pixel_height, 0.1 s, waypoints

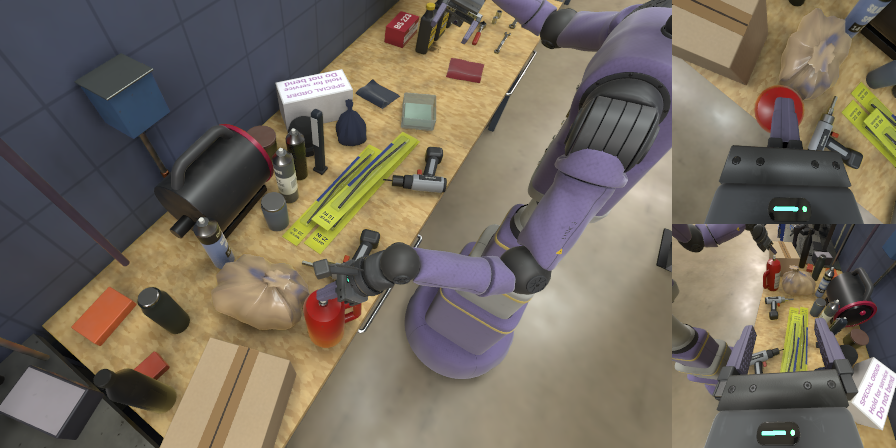R 253 456 816, -51 27 -82, -86 -26 44, 68. L -30 657 267, -72 70 -2, -2 0 100, 0. Camera 880, -1 84 54, 100 1 0

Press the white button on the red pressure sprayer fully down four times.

R450028424500500500500 L323295214500501500500
